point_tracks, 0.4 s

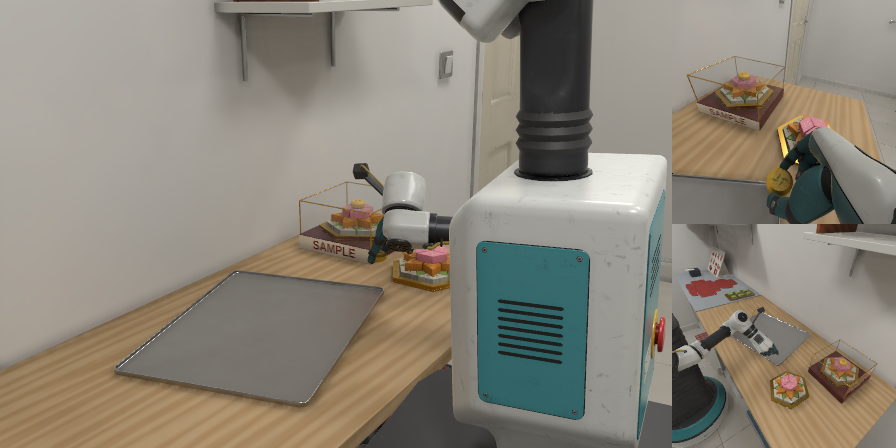R 87 58 1444, -41 74 53, 55 -26 79, 19, tips 15 23 124, 15 69 125, 7 44 67, -10 41 59, -22 41 53. Base. Camera 610, -2 -95 -32
0: (405.5, 206.9, 1.380)
1: (373.2, 254.8, 1.429)
2: (382.9, 249.1, 1.459)
3: (0.015, 0.023, 0.124)
4: (0.015, 0.069, 0.125)
5: (0.007, 0.044, 0.067)
6: (-0.010, 0.041, 0.059)
7: (-0.022, 0.041, 0.053)
base: (0.000, 0.000, 0.000)

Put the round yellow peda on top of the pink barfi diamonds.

0: (433.4, 196.0, 1.430)
1: (407.2, 239.0, 1.500)
2: (415.4, 236.7, 1.514)
3: (0.016, 0.031, 0.123)
4: (0.016, 0.061, 0.124)
6: (-0.010, 0.041, 0.060)
7: (-0.021, 0.040, 0.054)
